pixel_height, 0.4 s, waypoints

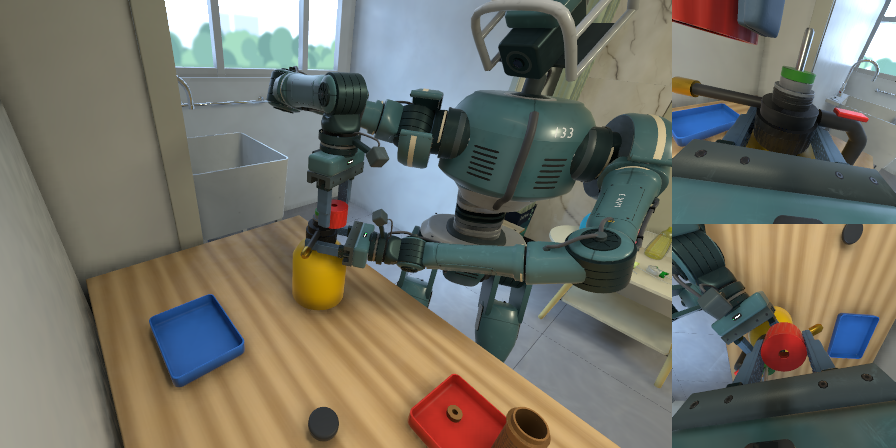R 16 276 519, 0 100 -1, -55 -1 -84, 51. L -17 368 588, -97 0 24, 24 0 97, 67. Base. Camera 534, 4 50 87, 100 -7 0

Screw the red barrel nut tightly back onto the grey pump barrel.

R324185286501465501490 L315234166500500500490
